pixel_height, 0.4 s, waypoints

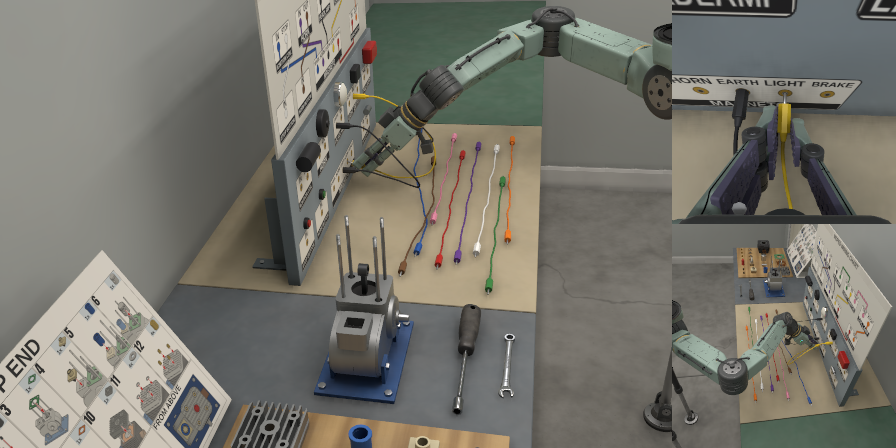R 4 760 1517, -67 72 15, 21 0 98, 12. Base. Camera 812, -4 52 86, 100 8 0

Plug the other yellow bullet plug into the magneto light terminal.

R359162053500500501488 B500500500
